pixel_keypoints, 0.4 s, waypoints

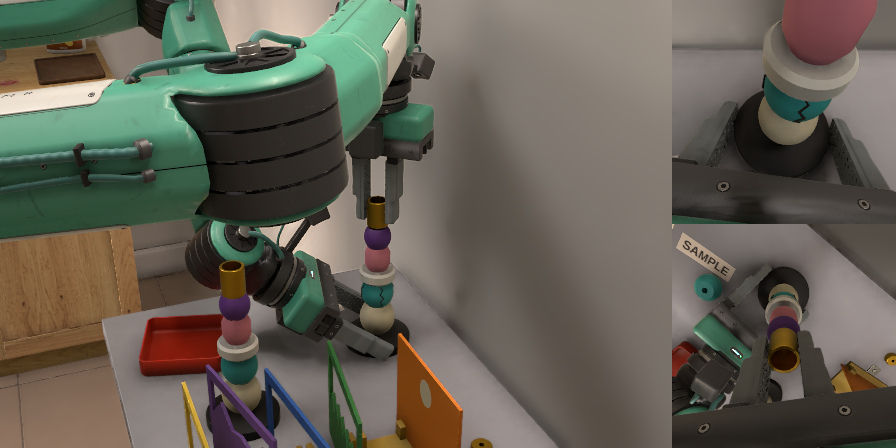R 47 -17 983, 2 90 44, 92 16 -37, 23. L 47 126 1053, 82 46 33, 11 43 -89, 76. Camera 590, -2 -90 -44

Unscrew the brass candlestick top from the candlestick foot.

R541322500525463514556489486 L454590498544685504532627495
